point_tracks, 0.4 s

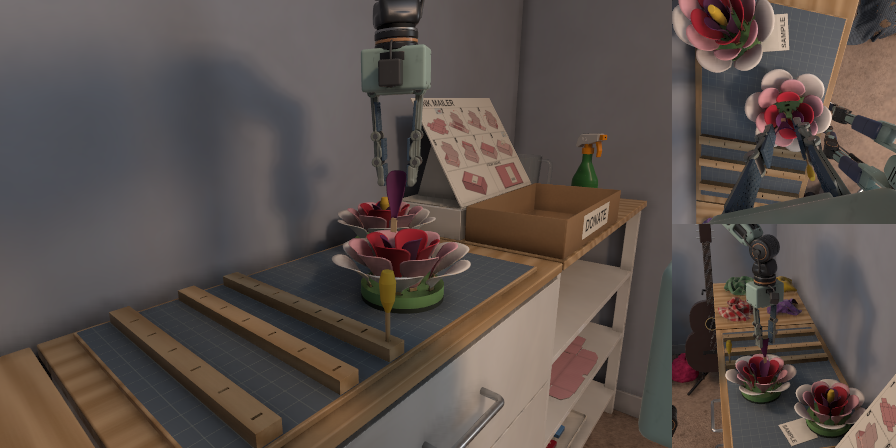R 97 -83 690, 4 96 26, 94 5 -33, 32. Base. Camera 1108, -3 -97 -25
0: (395.5, 91.6, 0.659)
1: (379.9, 170.5, 0.699)
2: (412.6, 170.8, 0.682)
base: (0.000, 0.000, 0.000)

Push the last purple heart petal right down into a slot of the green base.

0: (404.2, 130.6, 0.683)
1: (389.8, 204.3, 0.725)
2: (420.4, 205.9, 0.704)
